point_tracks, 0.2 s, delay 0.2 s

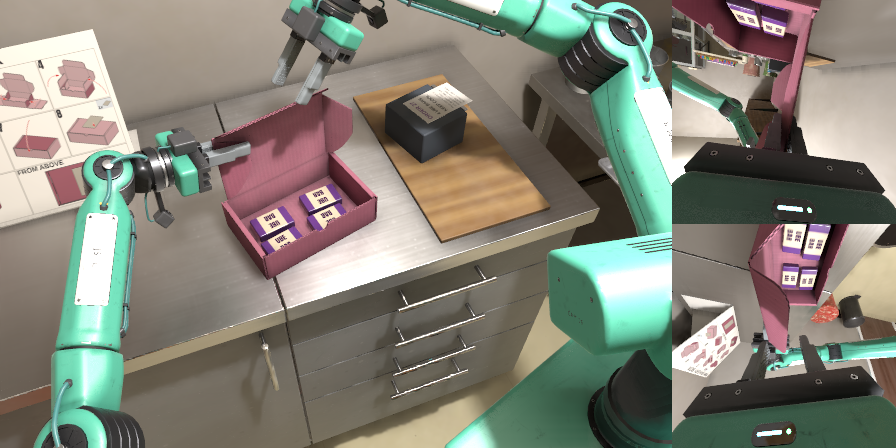R -66 -207 848, -49 77 41, 68 63 -38, 45. L -155 -126 915, 84 -31 44, -53 -63 57, 9. Base. Camera 786, -4 -64 -76
0: (329.8, 12.0, 0.800)
1: (277.1, 74.0, 0.861)
2: (305.3, 97.3, 0.836)
10: (167.2, 164.4, 0.862)
11: (235.5, 140.2, 0.923)
12: (243.1, 150.1, 0.907)
base: (0.000, 0.000, 0.000)

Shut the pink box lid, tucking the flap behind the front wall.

0: (322.7, 21.3, 0.854)
1: (270.2, 77.6, 0.910)
2: (291.9, 99.0, 0.873)
10: (167.0, 164.4, 0.863)
11: (236.4, 141.7, 0.921)
12: (241.7, 148.5, 0.910)
